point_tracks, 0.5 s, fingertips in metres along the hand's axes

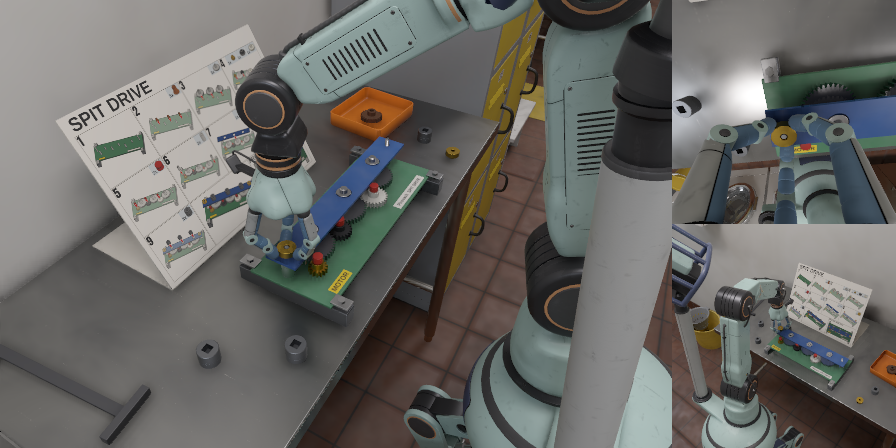R -75 35 778, 0 75 66, 92 -26 29, 22, tips 0 -19 146, 17 5 146, -15 13 146. Base. Camera 1499, 1 -75 -67
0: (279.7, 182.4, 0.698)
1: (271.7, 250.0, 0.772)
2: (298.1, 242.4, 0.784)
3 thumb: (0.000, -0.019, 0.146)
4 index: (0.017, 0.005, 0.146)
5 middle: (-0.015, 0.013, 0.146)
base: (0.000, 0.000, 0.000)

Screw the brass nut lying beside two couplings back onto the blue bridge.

0: (280.2, 182.4, 0.698)
1: (267.7, 251.0, 0.770)
2: (302.7, 241.3, 0.786)
3 thumb: (0.000, -0.028, 0.146)
4 index: (0.025, 0.010, 0.146)
5 middle: (-0.023, 0.017, 0.146)
